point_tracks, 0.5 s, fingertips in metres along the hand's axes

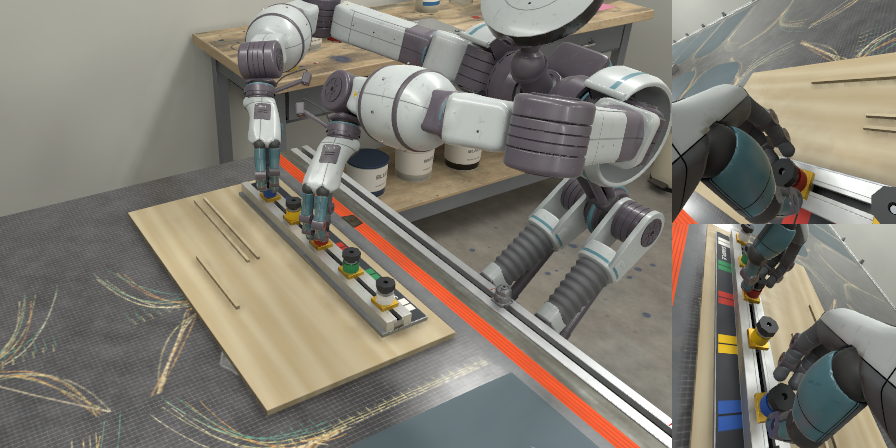R -144 -99 1550, -2 87 49, 1 49 -87, 37, tips 21 29 153, 34 87 154, 9 87 155. L -28 1 1391, -1 86 50, 26 -48 84, 37, tips 21 -29 153, 34 -87 154, 9 -87 154. Base. Camera 806, 1 -86 -52
0: (266.8, 124.3, 1.492)
1: (269.0, 171.1, 1.575)
2: (267.0, 182.7, 1.526)
3 thumb: (0.021, 0.029, 0.153)
4 index: (0.034, 0.087, 0.154)
5 middle: (0.009, 0.087, 0.155)
10: (320.7, 167.3, 1.331)
11: (324.5, 216.6, 1.415)
12: (316.2, 230.9, 1.367)
13 thumb: (0.021, -0.029, 0.153)
14 index: (0.034, -0.087, 0.154)
15 middle: (0.009, -0.087, 0.154)
base: (0.000, 0.000, 0.000)

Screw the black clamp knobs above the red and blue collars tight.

0: (265.0, 124.3, 1.491)
1: (261.8, 173.4, 1.565)
2: (274.8, 180.4, 1.534)
3 thumb: (0.021, 0.034, 0.153)
4 index: (0.034, 0.081, 0.154)
5 middle: (0.009, 0.080, 0.155)
10: (318.6, 166.4, 1.331)
11: (314.1, 218.2, 1.407)
12: (325.9, 228.1, 1.373)
13 thumb: (0.021, -0.036, 0.153)
14 index: (0.033, -0.082, 0.154)
15 middle: (0.009, -0.081, 0.154)
